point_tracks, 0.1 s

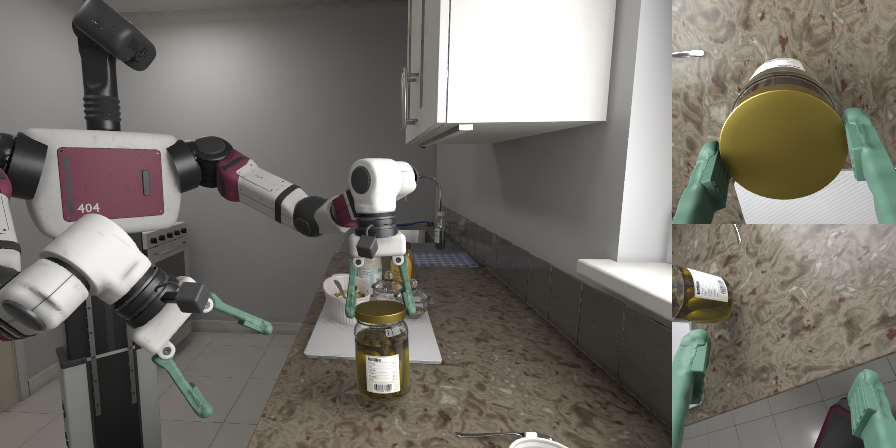R -128 175 507, 63 69 35, -54 71 -44, 100. L 72 137 671, 5 99 10, -100 5 1, 82. Camera 401, 0 -99 -14
0: (156.3, 303.5, 0.466)
1: (261.7, 323.9, 0.534)
2: (198.6, 407.8, 0.481)
10: (375.5, 233.8, 0.660)
11: (348.0, 307.6, 0.672)
12: (409.6, 304.4, 0.671)

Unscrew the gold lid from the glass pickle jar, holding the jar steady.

0: (152.7, 324.4, 0.479)
1: (264.3, 340.8, 0.519)
2: (201.3, 411.7, 0.518)
10: (354.9, 236.8, 0.616)
11: (330.2, 315.4, 0.627)
12: (386.1, 313.1, 0.626)
